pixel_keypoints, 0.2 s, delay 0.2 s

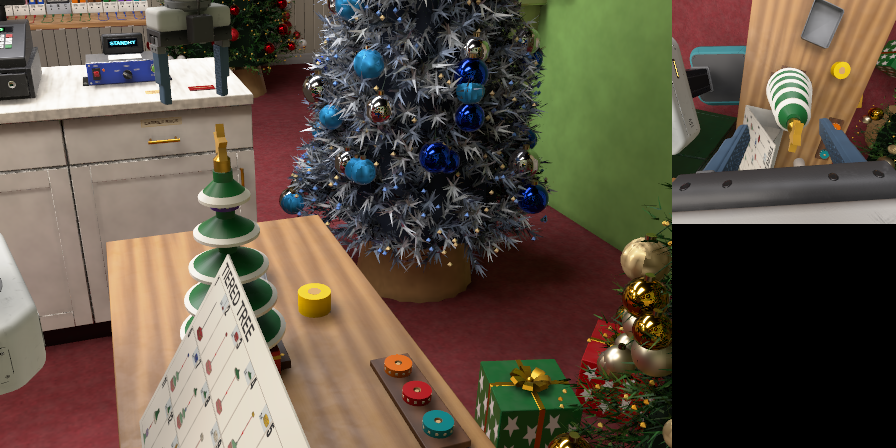R -210 -197 1026, -1 91 42, 80 -24 55, 80. Camera 1429, 0 -91 -41

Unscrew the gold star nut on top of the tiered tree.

R375186485347317496414308475
